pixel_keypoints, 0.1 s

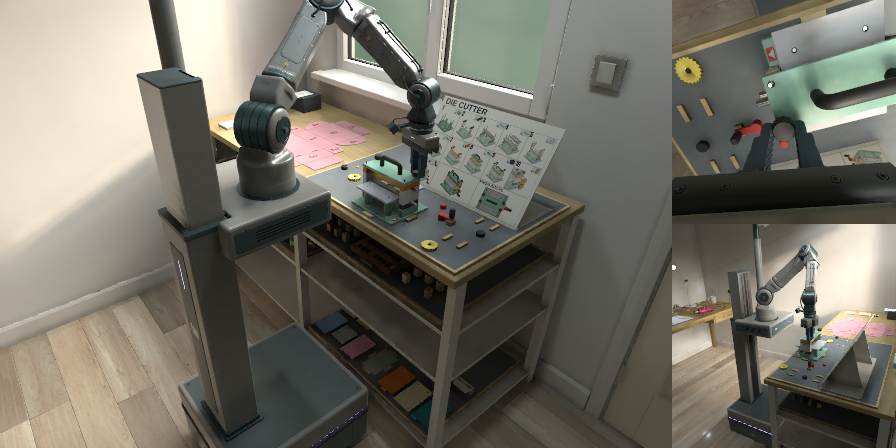R 232 -150 1354, 2 85 53, -45 -47 76, 23. Base. Camera 738, -2 -85 -52

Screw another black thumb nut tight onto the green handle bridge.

R582361498580423502579419491 B500500500
